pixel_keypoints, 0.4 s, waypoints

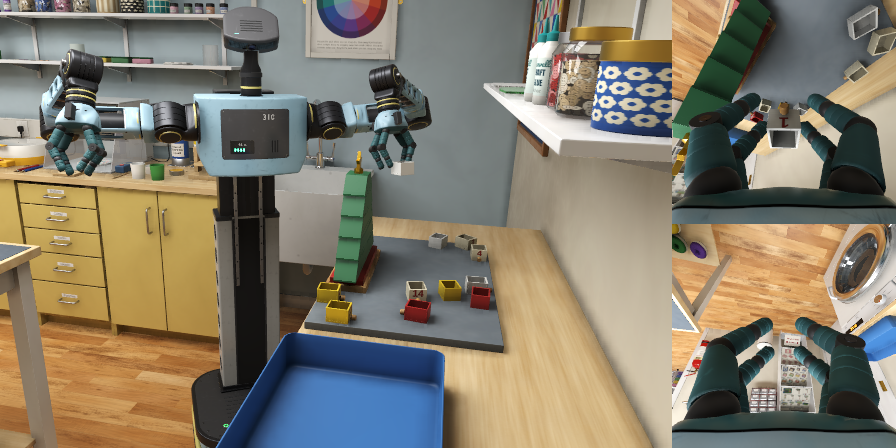R -553 -120 1137, -2 99 -13, 100 2 2, 22, tips 18 -19 131, 19 20 131, -19 19 131, -19 -19 131. L 155 -162 1408, 12 99 -2, 91 -10 40, 48, tips 19 32 131, 19 -32 131, -19 -25 133, -19 26 133. Base. Camera 1417, 2 -95 -30

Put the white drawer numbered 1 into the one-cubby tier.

R245333500228414500251414500r500500500 L501318493520382502504386491t500500500i500500500m500513497r500486497 B500500500
